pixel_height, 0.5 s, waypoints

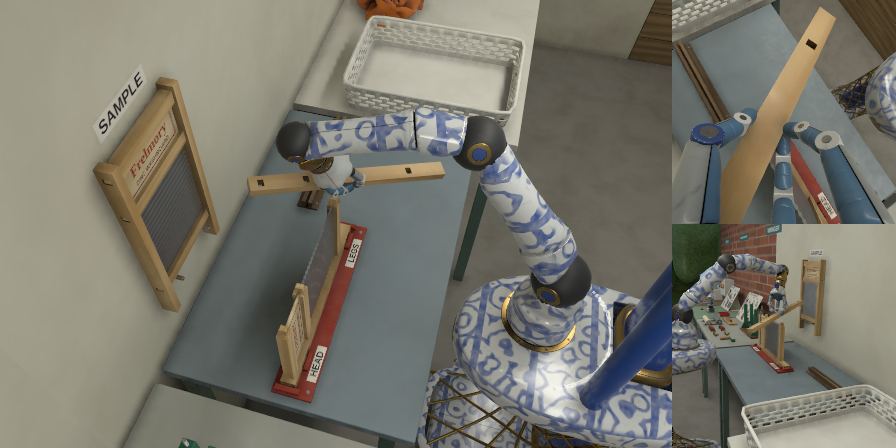R 24 987 852, 42 84 33, 27 23 -93, 24, tips 0 -43 151, 8 3 147, -7 3 147. Base. Camera 1291, -1 80 60, 100 1 0

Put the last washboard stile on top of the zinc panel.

R335208312503433480486t500520496i494487493m504488495 B500500500
